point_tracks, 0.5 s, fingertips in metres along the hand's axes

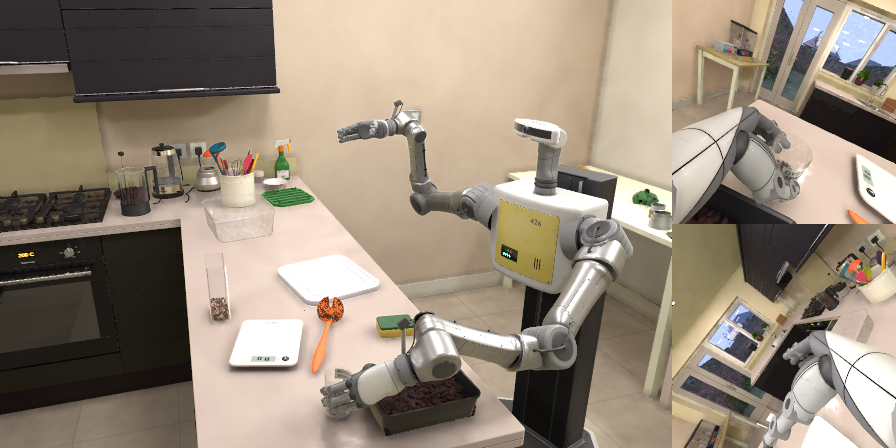R 71 -322 1940, -47 37 -80, -87 -5 49, 104, tips 9 -10 133, 25 112 135, 7 113 135, -11 113 131. L 2 349 1168, -61 35 71, 67 -26 70, 49, tips 13 -16 134, 25 -80 135, 6 -82 135, -11 -80 131. Base. Camera 791, -2 -94 -34
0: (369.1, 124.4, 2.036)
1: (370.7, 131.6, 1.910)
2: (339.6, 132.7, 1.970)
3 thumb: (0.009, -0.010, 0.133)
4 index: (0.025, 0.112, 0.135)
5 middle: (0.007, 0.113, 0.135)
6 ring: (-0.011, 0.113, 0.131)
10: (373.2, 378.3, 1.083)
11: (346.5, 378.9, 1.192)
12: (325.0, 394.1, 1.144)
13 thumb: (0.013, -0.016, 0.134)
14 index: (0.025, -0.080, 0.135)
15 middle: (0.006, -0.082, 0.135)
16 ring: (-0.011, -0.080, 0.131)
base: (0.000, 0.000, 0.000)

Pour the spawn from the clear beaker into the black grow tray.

0: (369.1, 124.5, 2.037)
1: (370.7, 131.6, 1.910)
2: (339.7, 132.6, 1.971)
10: (377.7, 339.6, 1.052)
11: (347.8, 346.2, 1.156)
12: (330.5, 357.2, 1.117)
13 thumb: (0.014, -0.034, 0.131)
14 index: (0.024, -0.069, 0.133)
15 middle: (0.006, -0.077, 0.134)
16 ring: (-0.011, -0.077, 0.130)
